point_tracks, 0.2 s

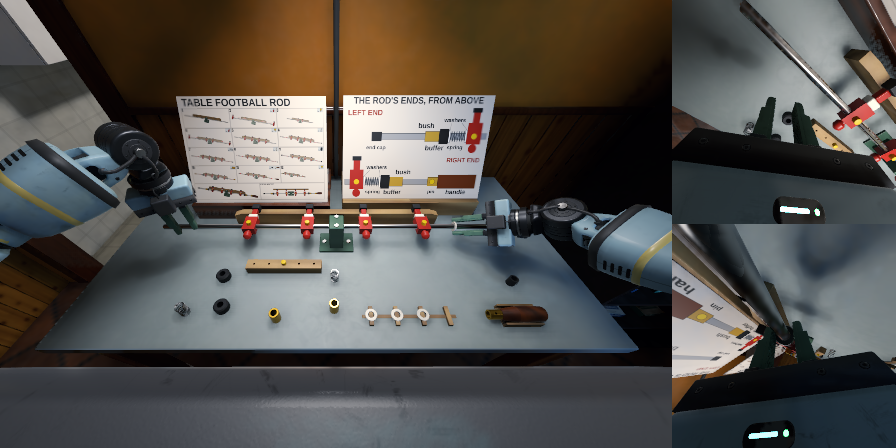R 338 7 624, -70 8 71, -1 99 -12, 25. L -368 6 548, 0 69 73, 88 -34 32, 24. Base. Head 0 46. Camera 1431, 0 -69 -72
0: (510.7, 221.9, 0.538)
1: (456.1, 217.6, 0.626)
2: (457.0, 233.6, 0.621)
10: (156.0, 185.6, 0.461)
11: (194.3, 222.3, 0.555)
12: (174.4, 228.5, 0.541)
base: (0.000, 0.000, 0.000)
head: (-0.001, 0.807)

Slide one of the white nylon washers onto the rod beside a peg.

0: (492.4, 222.7, 0.539)
1: (440.6, 222.7, 0.626)
2: (441.0, 229.8, 0.623)
10: (155.9, 185.4, 0.461)
11: (194.2, 222.1, 0.555)
12: (174.4, 228.3, 0.541)
